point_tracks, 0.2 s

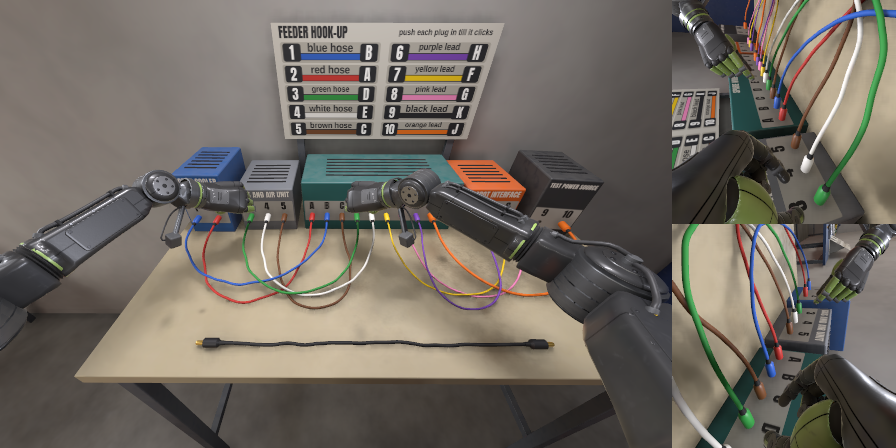R 66 -42 696, 3 8 100, -100 -1 3, 16, tips 16 25 124, 16 69 126, 6 44 70, -10 41 61, -22 40 55. L -256 -40 694, -4 8 100, -100 2 -4, 15, tips 16 -25 124, 16 -68 125, 6 -43 70, -10 -41 62, -22 -40 56. Base. Camera 516, 0 -79 -62
0: (362.3, 200.8, 0.576)
1: (365.5, 208.0, 0.695)
2: (352.3, 207.8, 0.696)
3: (0.016, 0.025, 0.124)
4: (0.016, 0.069, 0.126)
5: (0.006, 0.044, 0.070)
6: (-0.010, 0.041, 0.061)
7: (-0.022, 0.040, 0.055)
10: (224.7, 201.1, 0.575)
11: (235.3, 208.5, 0.693)
12: (248.3, 208.3, 0.695)
13: (0.016, -0.025, 0.124)
14: (0.016, -0.068, 0.125)
15: (0.006, -0.043, 0.070)
16: (-0.010, -0.041, 0.062)
17: (-0.022, -0.040, 0.056)
base: (0.000, 0.000, 0.000)

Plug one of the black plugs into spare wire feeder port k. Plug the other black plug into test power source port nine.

0: (367.2, 203.3, 0.543)
1: (375.8, 211.7, 0.658)
2: (362.2, 210.0, 0.664)
3: (0.016, 0.024, 0.124)
4: (0.016, 0.070, 0.126)
5: (0.006, 0.044, 0.071)
6: (-0.010, 0.041, 0.063)
7: (-0.022, 0.039, 0.058)
10: (222.5, 203.6, 0.543)
11: (227.3, 212.5, 0.657)
12: (241.3, 210.7, 0.664)
13: (0.015, -0.025, 0.124)
14: (0.015, -0.068, 0.125)
15: (0.006, -0.044, 0.072)
16: (-0.010, -0.041, 0.064)
17: (-0.022, -0.040, 0.058)
